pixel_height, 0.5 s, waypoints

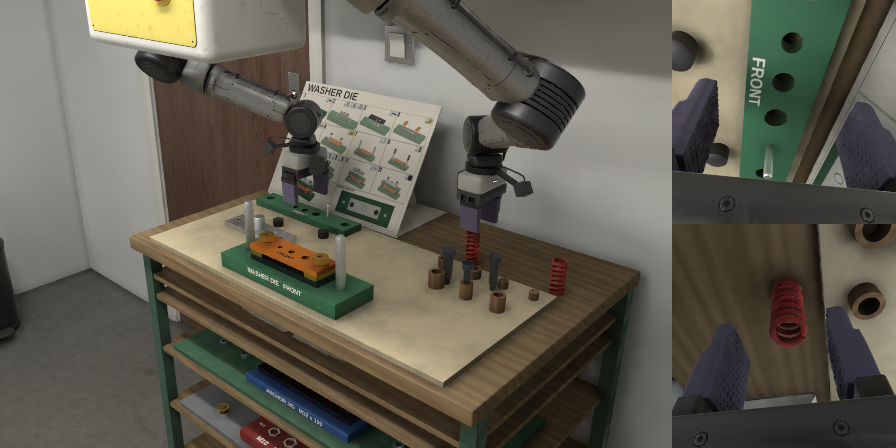R 276 539 1273, 0 100 0, -69 0 -72, 55. L -75 565 1500, 0 100 0, 69 0 72, 82. Base. Camera 635, 0 39 92, 100 1 0

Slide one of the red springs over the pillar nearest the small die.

R472233062500500500500 L305192070 B500500500
